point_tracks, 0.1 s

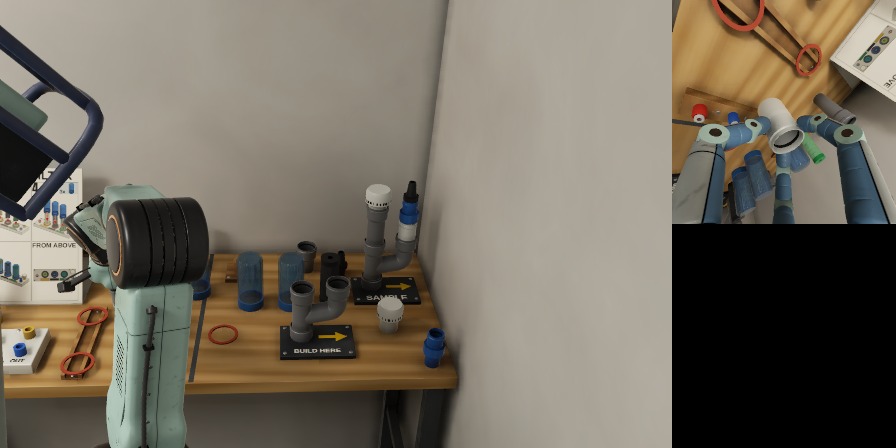R -414 122 1260, -10 49 87, -13 -87 47, 36, tips 0 -26 146, 22 12 146, -23 12 146. Base. Camera 896, 4 -87 -50
0: (110.7, 258.6, 1.156)
1: (122.7, 298.7, 1.247)
2: (123.4, 272.5, 1.273)
3: (0.000, -0.026, 0.146)
4: (0.022, 0.012, 0.146)
5: (-0.023, 0.012, 0.146)
base: (0.000, 0.000, 0.000)

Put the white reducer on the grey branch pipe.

0: (129.9, 244.8, 1.147)
1: (143.6, 283.2, 1.241)
2: (145.7, 264.2, 1.261)
3: (0.000, -0.017, 0.142)
4: (0.008, 0.006, 0.140)
5: (-0.010, 0.006, 0.140)
